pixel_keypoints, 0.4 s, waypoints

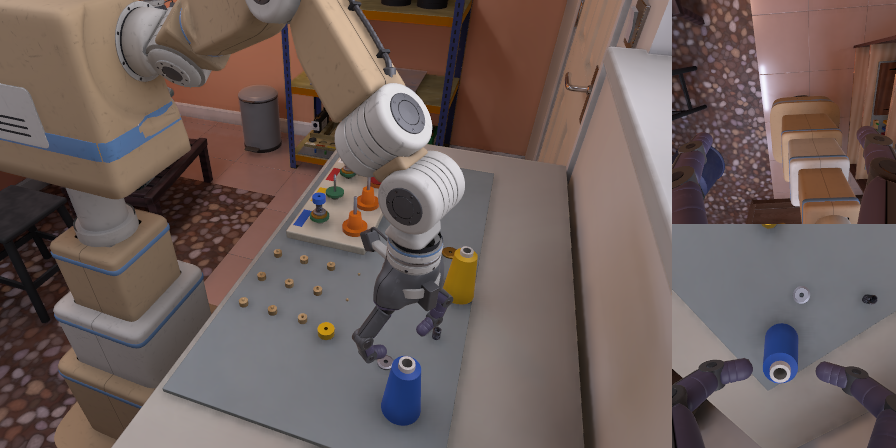R 84 156 611, 0 80 60, 85 -31 42, 51, tips 0 -34 132, 0 34 133. L -467 -443 1293, 0 80 61, 93 22 -29, 126, tips 0 75 146, 0 -74 147. Base. Camera 1480, 0 -80 -60

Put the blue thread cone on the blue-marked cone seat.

R573576500t500500500i500500500 L320189501352263500308253500 B469491514
